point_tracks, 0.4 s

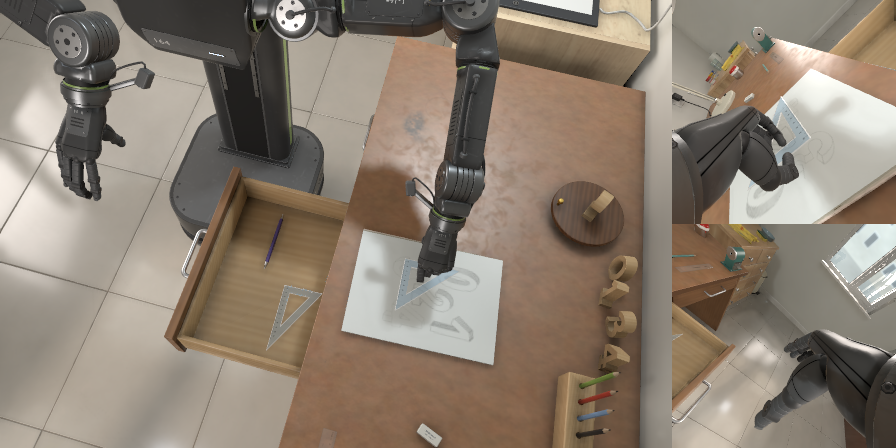R -359 -88 848, -4 43 90, -26 87 -42, 81, tips 13 -10 103, 18 89 104, 3 90 105, -11 90 102, -24 88 86. L 168 85 1052, -4 44 90, 26 -87 43, 5, tips 15 -26 91, 15 -50 92, 5 -38 52, -9 -36 47, -19 -35 43. Camera 1142, 4 -43 -90
0: (75.8, 121.0, 0.739)
1: (119.8, 140.9, 0.869)
2: (91.9, 193.9, 0.826)
3: (0.013, -0.010, 0.103)
4: (0.018, 0.089, 0.104)
5: (0.003, 0.090, 0.105)
6: (-0.011, 0.090, 0.102)
7: (-0.024, 0.088, 0.086)
10: (434.0, 241.5, 0.944)
11: (422.6, 260.6, 1.057)
12: (420.1, 272.4, 1.046)
13: (0.015, -0.026, 0.091)
14: (0.015, -0.050, 0.092)
15: (0.005, -0.038, 0.052)
16: (-0.009, -0.036, 0.047)
17: (-0.019, -0.035, 0.043)

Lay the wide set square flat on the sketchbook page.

0: (75.6, 121.1, 0.739)
1: (119.7, 141.0, 0.869)
2: (91.7, 194.0, 0.826)
10: (440.1, 247.8, 0.973)
11: (428.4, 266.9, 1.085)
12: (426.5, 276.0, 1.076)
13: (0.015, -0.029, 0.090)
14: (0.016, -0.048, 0.091)
16: (-0.009, -0.035, 0.047)
17: (-0.018, -0.035, 0.043)
